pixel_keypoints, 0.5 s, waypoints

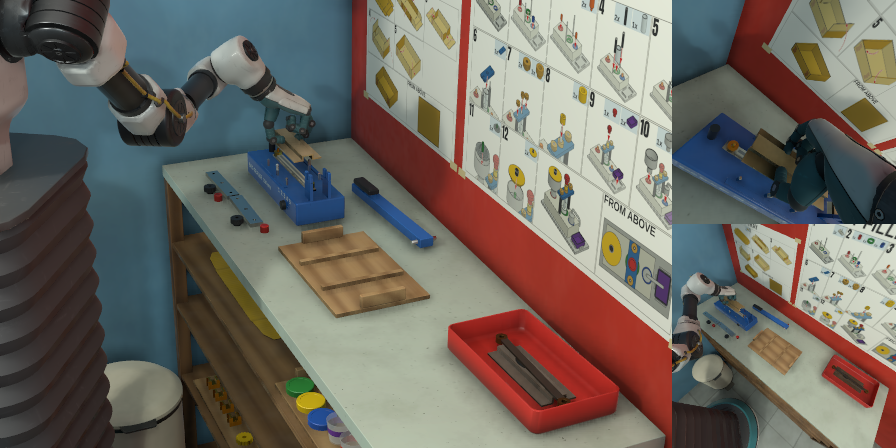R -90 -160 2146, 3 90 43, 92 -20 34, 10, tips 18 29 107, 19 64 108, 6 45 63, -10 42 56, -22 41 51. Base. Camera 859, 0 -91 -42

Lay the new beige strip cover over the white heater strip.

R451312506449399507458396505t500509496i501491496m500500500r500500500l501499501 B500500500
